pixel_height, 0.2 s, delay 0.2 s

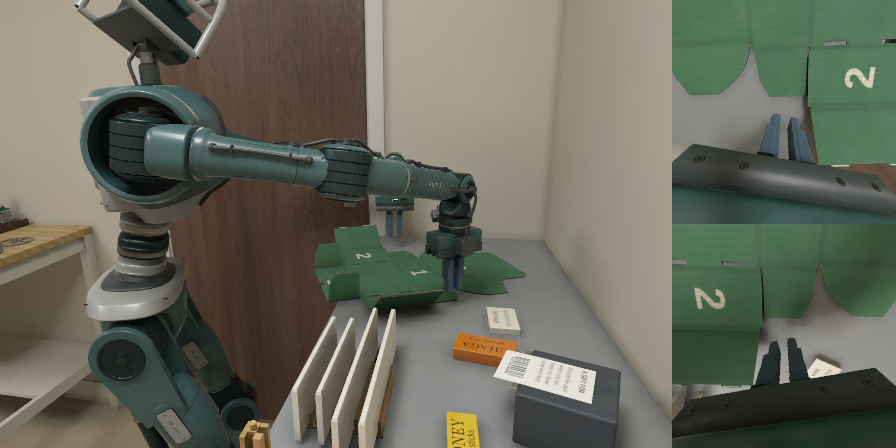R 232 381 879, -1 100 -1, 90 1 43, 12. L 161 380 1279, 0 100 0, -100 0 8, 12. Base. Camera 434, -1 26 97, 100 4 0

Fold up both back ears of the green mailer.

R451289039498499501500 L394236040501500501500
